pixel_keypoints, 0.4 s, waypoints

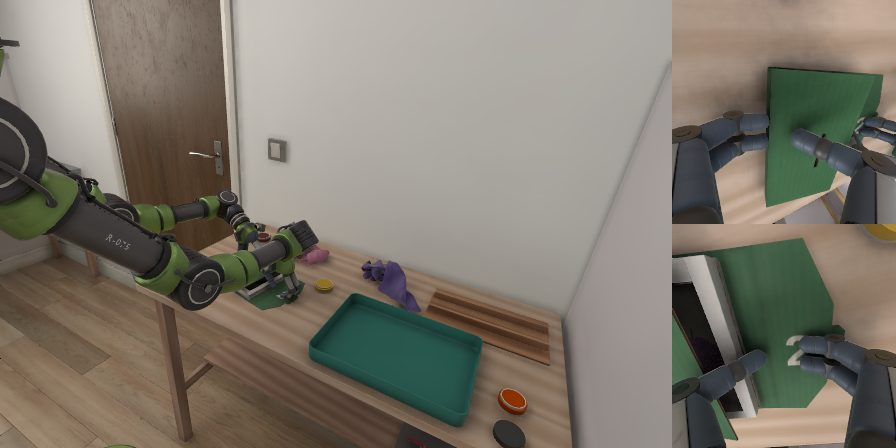R -173 213 1093, -11 90 43, 79 34 -52, 32, tips 0 -26 129, 12 23 130, -12 23 130. L -268 142 1189, 24 95 18, 75 -7 -65, 20, tips 0 15 122, 12 -22 128, -12 -22 128. Base. Camera 1412, 6 -91 -41

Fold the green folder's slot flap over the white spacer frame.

R445555502439600499447609505t500507497i500495499m500495499 L412512496427563492415561504t500514507i500490505m500490504 B500500500
